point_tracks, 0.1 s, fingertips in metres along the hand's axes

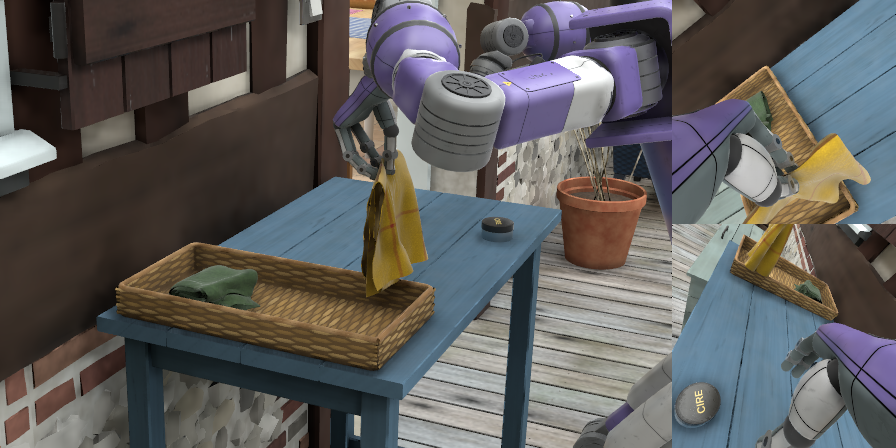R 238 -127 2020, -1 95 32, -72 21 -66, 76, tips 15 1 124, 21 92 125, 4 92 125, -13 93 122. L 64 -81 1612, 30 94 17, 85 -18 -49, 0, tips 15 -34 124, 23 -48 125, 4 -49 125, -13 -47 122. Base. Camera 1450, 1 -95 -32
0: (470.4, 87.0, 1.981)
1: (483.8, 148.1, 2.052)
2: (449.6, 157.3, 1.988)
3 thumb: (0.015, 0.001, 0.124)
4 index: (0.021, 0.092, 0.125)
5 middle: (0.004, 0.092, 0.125)
6 ring: (-0.013, 0.093, 0.122)
10: (354.7, 86.5, 1.592)
11: (385.3, 165.2, 1.607)
12: (373.2, 168.1, 1.617)
13 thumb: (0.015, -0.034, 0.124)
14 index: (0.023, -0.048, 0.125)
15 middle: (0.004, -0.049, 0.125)
16 ring: (-0.013, -0.047, 0.122)
base: (0.000, 0.000, 0.000)

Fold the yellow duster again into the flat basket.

0: (470.3, 86.9, 1.981)
1: (483.7, 147.9, 2.052)
2: (449.4, 157.1, 1.989)
6 ring: (-0.013, 0.092, 0.122)
10: (346.9, 95.7, 1.552)
11: (380.3, 175.5, 1.566)
12: (368.0, 178.8, 1.576)
13 thumb: (0.017, -0.053, 0.118)
14 index: (0.020, -0.037, 0.120)
15 middle: (0.005, -0.045, 0.123)
